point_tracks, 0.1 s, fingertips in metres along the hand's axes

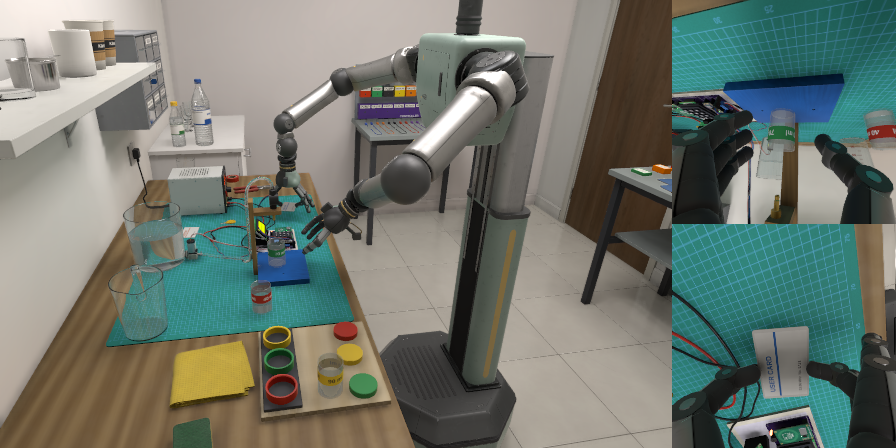R -179 -67 1704, -1 90 43, 100 4 -6, 46, tips 0 -33 130, 23 88 141, 0 30 132, -23 78 145. L -79 54 1327, -71 61 35, -7 43 -90, 69, tips 0 44 145, 23 -42 146, 0 -43 146, -23 -42 146. Base. Camera 710, 1 -91 -42
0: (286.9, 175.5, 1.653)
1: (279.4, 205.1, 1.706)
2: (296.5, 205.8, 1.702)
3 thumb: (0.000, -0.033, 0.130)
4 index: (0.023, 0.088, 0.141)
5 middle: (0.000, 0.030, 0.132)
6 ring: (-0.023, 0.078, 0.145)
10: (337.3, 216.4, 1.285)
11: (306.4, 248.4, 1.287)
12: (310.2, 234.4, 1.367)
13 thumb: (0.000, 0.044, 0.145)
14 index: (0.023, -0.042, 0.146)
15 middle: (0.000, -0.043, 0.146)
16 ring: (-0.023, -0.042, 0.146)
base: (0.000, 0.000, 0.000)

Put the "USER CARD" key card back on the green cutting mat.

0: (290.0, 171.9, 1.708)
1: (284.5, 200.9, 1.759)
2: (297.4, 201.1, 1.758)
3 thumb: (0.000, -0.026, 0.127)
5 middle: (0.000, 0.018, 0.128)
10: (337.4, 216.5, 1.285)
11: (306.4, 248.5, 1.286)
12: (310.2, 234.4, 1.367)
14 index: (0.023, -0.043, 0.146)
